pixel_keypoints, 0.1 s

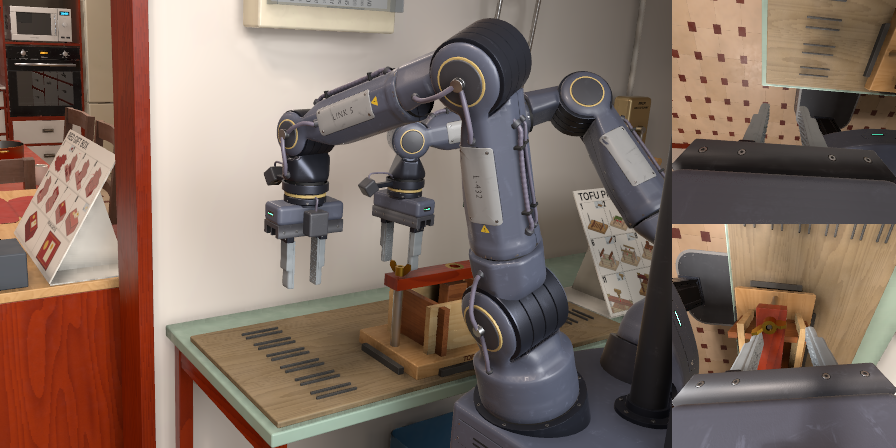R 117 64 1354, -5 96 26, -67 -23 70, 54. L -52 82 1129, -5 97 26, 85 -10 52, 37. Base. Camera 1402, 5 -97 -25

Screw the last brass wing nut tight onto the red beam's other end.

R558459488570562487538546490 L468465500 B500500500
